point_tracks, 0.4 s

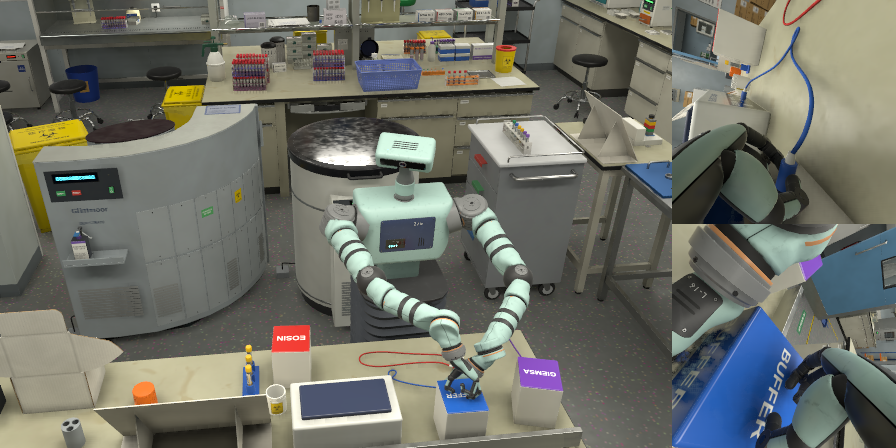R 336 471 1723, -28 95 15, 93 31 -20, 19, tips 14 17 90, 14 61 91, 5 36 62. L 338 529 1848, -4 100 7, 99 5 -11, 3, tips 19 -28 90, 16 -49 91, 6 -38 53. Base. Camera 1427, -1 -87 -50
0: (472.4, 355.7, 1.705)
1: (451.7, 393.7, 1.726)
2: (465.5, 398.9, 1.719)
3: (0.014, 0.017, 0.090)
4: (0.014, 0.061, 0.091)
5: (0.005, 0.036, 0.062)
10: (453.1, 364.3, 1.840)
11: (454.9, 405.0, 1.847)
12: (446.9, 404.4, 1.850)
13: (0.019, -0.028, 0.090)
14: (0.016, -0.049, 0.091)
15: (0.006, -0.038, 0.053)
base: (0.000, 0.000, 0.000)

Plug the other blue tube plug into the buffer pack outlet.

0: (472.1, 359.3, 1.709)
1: (450.3, 396.5, 1.731)
2: (464.8, 402.2, 1.723)
4: (0.013, 0.065, 0.094)
10: (452.0, 364.0, 1.842)
11: (454.1, 404.3, 1.851)
12: (447.2, 404.0, 1.853)
13: (0.018, -0.049, 0.076)
14: (0.020, -0.029, 0.075)
